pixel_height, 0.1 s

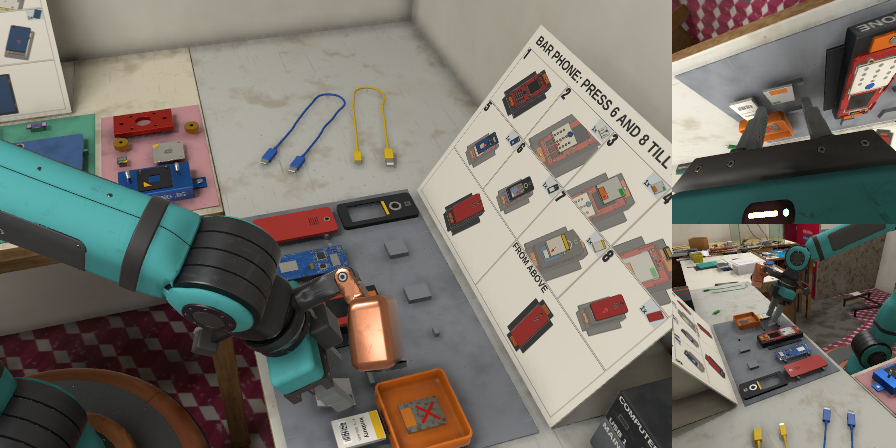R 5 614 387, 44 89 9, -21 0 98, 48. Camera 649, 1 69 72, 100 -1 0

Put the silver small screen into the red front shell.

R335383025500500500500
